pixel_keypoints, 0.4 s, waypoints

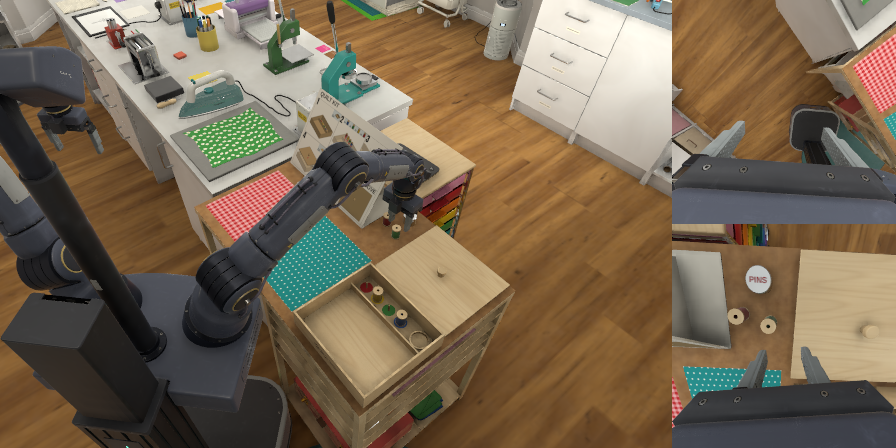R 192 -5 1410, 0 67 74, 71 52 -47, 48. L -720 -215 1309, 0 67 74, 99 9 -9, 110. Base. Camera 1156, 0 -67 -74

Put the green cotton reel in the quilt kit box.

R564451539552484536569502536 L225330500266387500223382500 B500500500
